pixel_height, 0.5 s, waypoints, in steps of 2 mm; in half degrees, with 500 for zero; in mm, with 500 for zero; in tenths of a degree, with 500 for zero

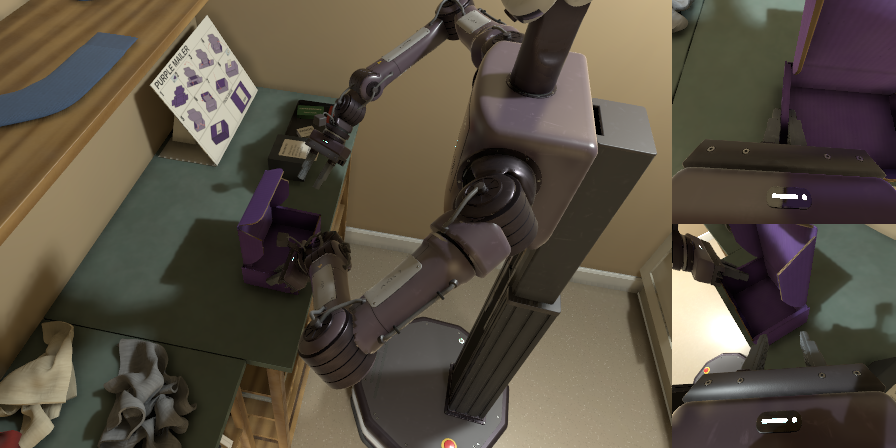R -36 891 942, -48 68 -56, -74 3 67, 46. L -116 976 683, -66 74 15, 23 0 97, 9. Base. Camera 1823, 3 75 66, 100 -4 0

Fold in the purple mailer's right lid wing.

R321178469517562471500 L266264421501504499496 B500500500
